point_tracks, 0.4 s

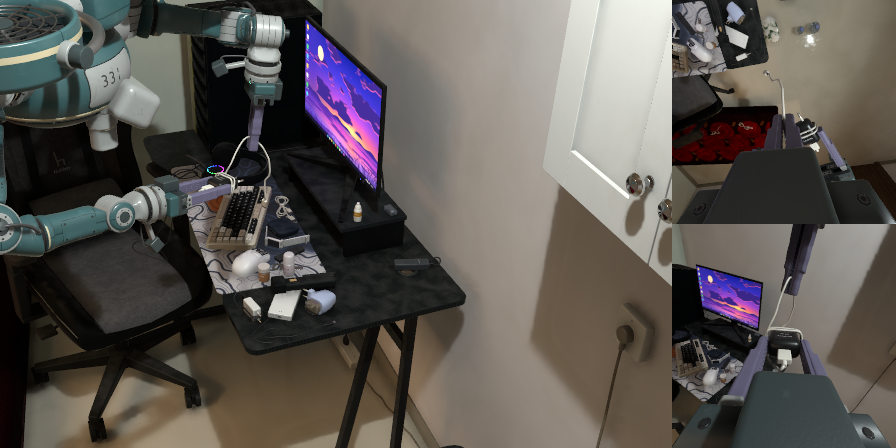R -232 -74 1720, 70 -24 67, 72 31 -62, 41. L -164 -159 1748, -16 86 49, 31 51 -80, 3. Camera 2156, 3 -84 -54
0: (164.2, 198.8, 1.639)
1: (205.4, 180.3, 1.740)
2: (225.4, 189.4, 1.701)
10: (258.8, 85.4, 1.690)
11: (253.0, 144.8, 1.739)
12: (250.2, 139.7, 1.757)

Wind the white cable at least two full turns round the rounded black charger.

0: (164.2, 198.9, 1.639)
1: (206.9, 181.1, 1.737)
2: (223.8, 188.8, 1.704)
10: (255.2, 89.7, 1.647)
11: (249.5, 149.7, 1.700)
12: (251.8, 143.5, 1.723)
